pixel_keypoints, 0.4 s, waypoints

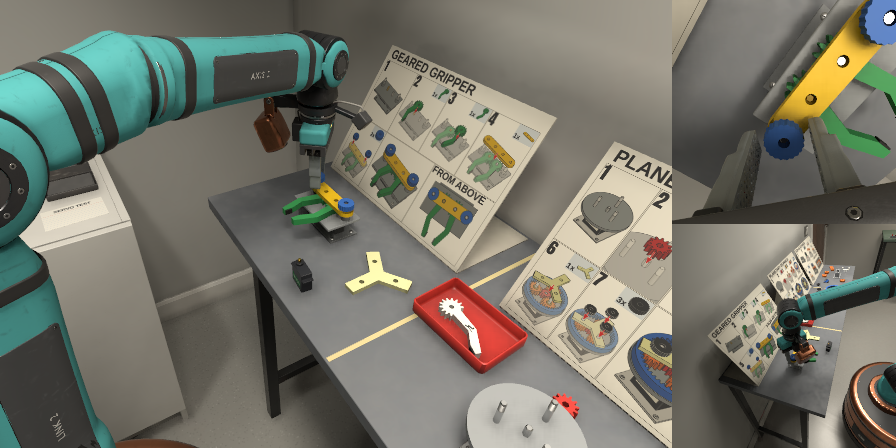R -36 -94 912, -3 79 61, -13 60 -79, 40. Camera 568, 3 -79 -61

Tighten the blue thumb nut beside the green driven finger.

R481341500471418493491436507
